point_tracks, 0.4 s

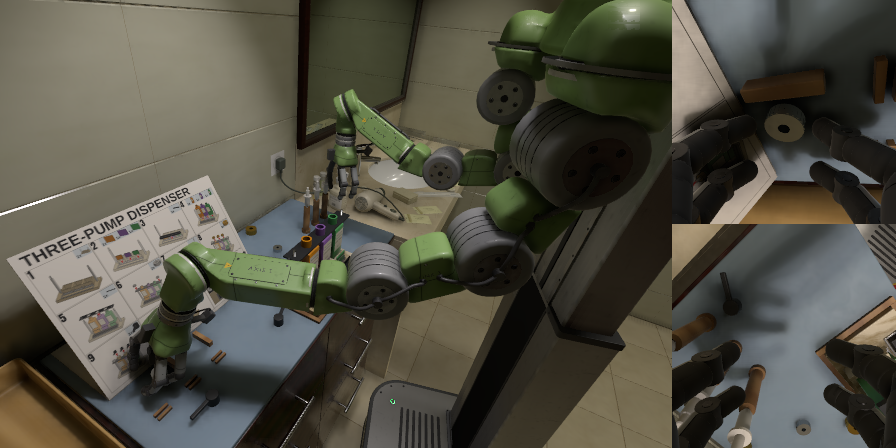R 15 -108 1066, -8 85 52, 39 51 -77, 60, tips 18 -38 146, 18 38 146, -18 38 146, -18 -38 147. L -356 286 651, -46 83 32, 68 56 -48, 38, tips 18 27 146, 18 -27 147, -18 -27 147, -18 28 147. Base. Camera 650, 8 -85 -52
0: (343.4, 152.1, 1.004)
1: (334.9, 183.3, 1.097)
2: (345.0, 194.3, 1.036)
3: (0.018, -0.038, 0.146)
4: (0.018, 0.038, 0.146)
5: (-0.018, 0.038, 0.146)
6: (-0.018, -0.038, 0.147)
10: (168.7, 326.1, 0.612)
11: (156.1, 383.7, 0.637)
12: (143.5, 360.3, 0.665)
13: (0.018, 0.027, 0.146)
14: (0.018, -0.027, 0.147)
15: (-0.018, -0.027, 0.147)
16: (-0.018, 0.028, 0.147)
base: (0.000, 0.000, 0.000)

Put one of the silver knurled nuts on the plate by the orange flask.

0: (343.0, 152.2, 1.004)
1: (334.6, 183.3, 1.097)
2: (344.7, 194.3, 1.036)
10: (169.0, 327.4, 0.614)
11: (155.0, 381.6, 0.642)
12: (145.5, 364.2, 0.663)
13: (0.018, 0.018, 0.147)
14: (0.018, -0.020, 0.147)
15: (-0.018, -0.022, 0.147)
16: (-0.018, 0.020, 0.147)
